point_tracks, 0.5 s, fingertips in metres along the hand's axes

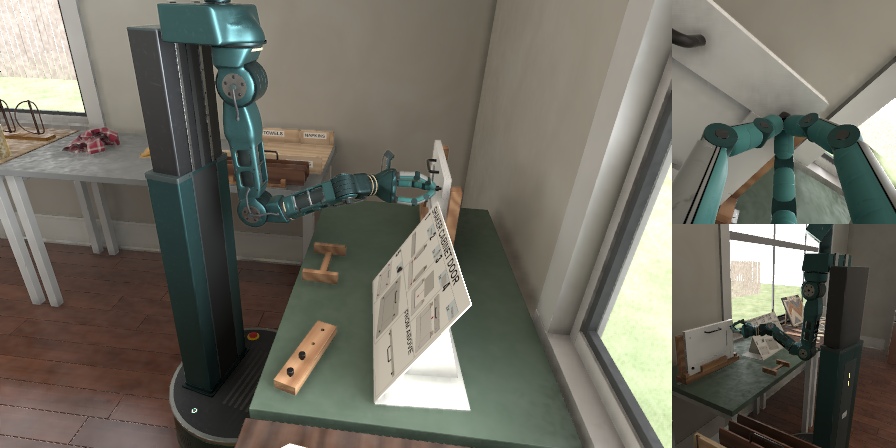R 260 -98 1207, 99 8 -11, -13 30 -94, 2, tips 0 -10 153, 8 4 152, -8 5 152. Base. Camera 712, 2 -88 -47
0: (385.5, 184.3, 1.221)
1: (428.7, 186.6, 1.218)
2: (429.3, 188.4, 1.197)
3 thumb: (0.000, -0.010, 0.153)
4 index: (0.008, 0.004, 0.152)
5 middle: (-0.008, 0.005, 0.152)
base: (0.000, 0.000, 0.000)

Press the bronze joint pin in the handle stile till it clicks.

0: (389.6, 184.2, 1.219)
1: (432.8, 186.6, 1.217)
2: (433.6, 188.5, 1.194)
4 index: (0.009, 0.006, 0.153)
5 middle: (-0.009, 0.005, 0.153)
base: (0.000, 0.000, -0.001)
